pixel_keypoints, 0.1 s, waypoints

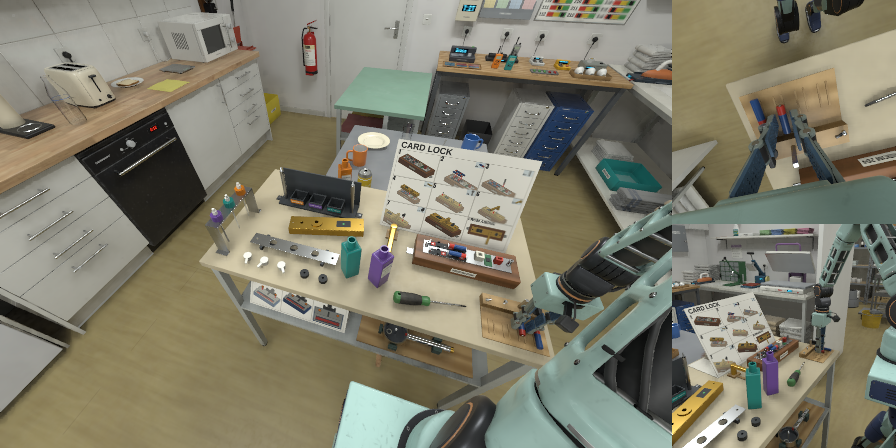R 488 259 653, -1 68 73, -94 -25 22, 24. Base. Camera 682, 0 -68 -73

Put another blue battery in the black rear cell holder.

R715616499690650503682645495 B500500500
